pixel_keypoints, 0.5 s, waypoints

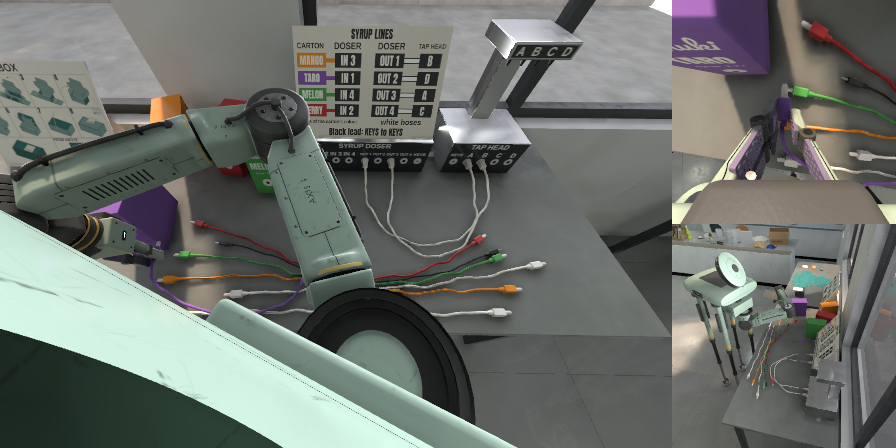R -420 70 506, -3 35 93, 98 -17 9, 15. Base. Head 24 57. Camera 547, 0 -55 -84

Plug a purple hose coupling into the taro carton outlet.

R240536539287557531300554530 B500500500 E501499
